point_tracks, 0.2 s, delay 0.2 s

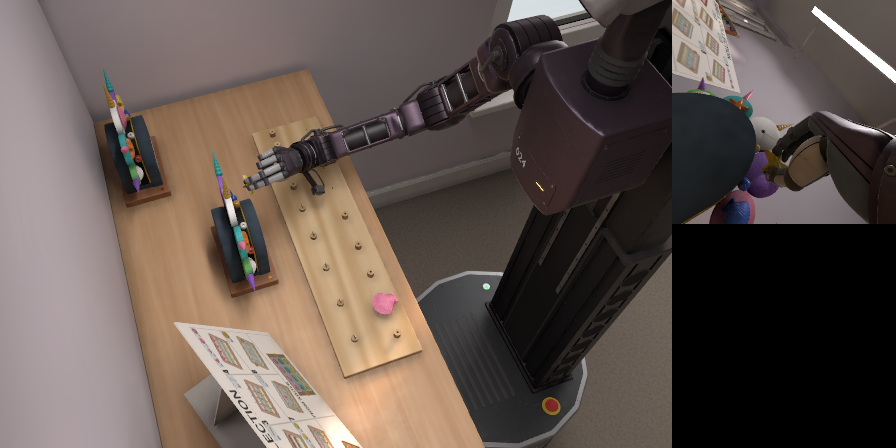R -165 -79 1301, -90 40 -16, 17 -1 -98, 15, tips 13 19 105, 20 47 106, 5 46 106, -8 36 49, -18 34 45. Base. Camera 1215, 0 -54 -84
0: (306.6, 159.0, 1.321)
1: (250.1, 183.1, 1.318)
2: (251.0, 181.8, 1.284)
3: (0.013, 0.019, 0.105)
4: (0.020, 0.047, 0.106)
5: (0.005, 0.046, 0.106)
6: (-0.008, 0.036, 0.049)
7: (-0.018, 0.034, 0.045)
base: (0.000, 0.000, 0.000)

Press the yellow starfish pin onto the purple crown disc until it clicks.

0: (300.5, 167.7, 1.318)
1: (241.5, 184.9, 1.305)
2: (242.0, 183.6, 1.285)
3: (0.013, 0.027, 0.104)
4: (0.019, 0.044, 0.105)
5: (0.005, 0.041, 0.104)
